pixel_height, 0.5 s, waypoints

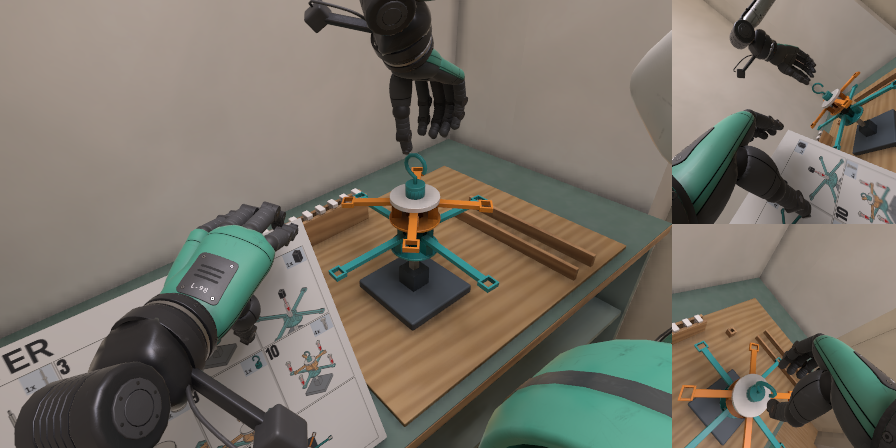R 90 258 570, 0 100 -1, 58 0 82, 44, tips 15 17 124, 21 76 125, 4 76 126, -13 77 121, -28 79 110. L -99 298 334, 1 74 67, -38 62 -68, 96, tips 15 12 123, 21 -106 124, 4 -106 125, -13 -107 122, -28 -104 102. Base. Camera 565, -5 57 82, 100 9 0

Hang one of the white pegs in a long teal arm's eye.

R415133308500498500501t500499500i500502501m500499499r500500500l500500500 L266279266 B500500500
